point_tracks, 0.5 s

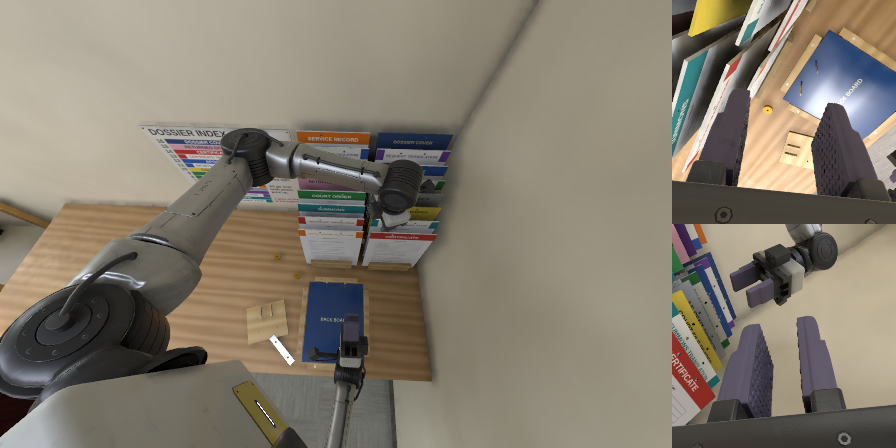R 41 261 595, 3 -96 -29, -3 29 -96, 20. L 130 -15 598, 2 35 94, 27 90 -34, 43. Base. Head 42 62. Camera 951, 0 -47 -88
0: (348.3, 356.6, 0.630)
1: (350.2, 316.1, 0.614)
2: (350.7, 326.8, 0.576)
10: (393.8, 196.8, 0.485)
11: (387.8, 228.3, 0.587)
12: (379.5, 207.2, 0.608)
base: (0.000, 0.000, 0.000)
head: (0.732, 1.081)

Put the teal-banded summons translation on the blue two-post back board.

0: (348.4, 356.8, 0.630)
1: (350.4, 316.3, 0.614)
2: (350.9, 327.0, 0.575)
10: (396.3, 184.3, 0.561)
11: (387.9, 217.4, 0.652)
12: (386.2, 205.0, 0.675)
